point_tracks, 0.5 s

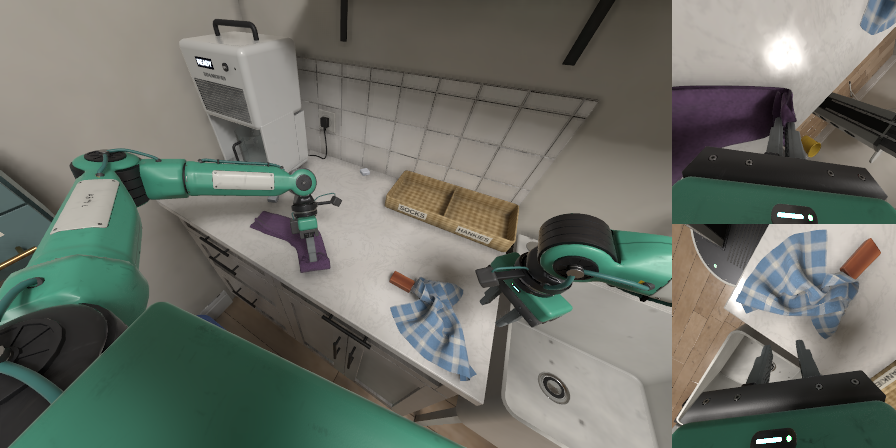R 321 174 461, 0 69 73, -27 -70 66, 35. L -66 92 644, 13 96 25, 17 23 -96, 4. Base. Head 22 46. Camera 576, 0 -69 -72
0: (531.5, 279.0, 0.373)
1: (504.4, 322.8, 0.442)
2: (484.6, 296.8, 0.479)
10: (305.0, 214.2, 0.614)
11: (312.0, 257.1, 0.633)
12: (311.4, 253.9, 0.656)
base: (0.000, 0.000, 0.000)
head: (0.384, 0.803)

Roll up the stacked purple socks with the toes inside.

0: (531.6, 279.2, 0.373)
1: (504.5, 322.9, 0.442)
2: (484.6, 296.9, 0.479)
10: (304.3, 212.8, 0.659)
11: (311.4, 254.8, 0.649)
12: (310.6, 251.8, 0.692)
head: (0.382, 0.803)
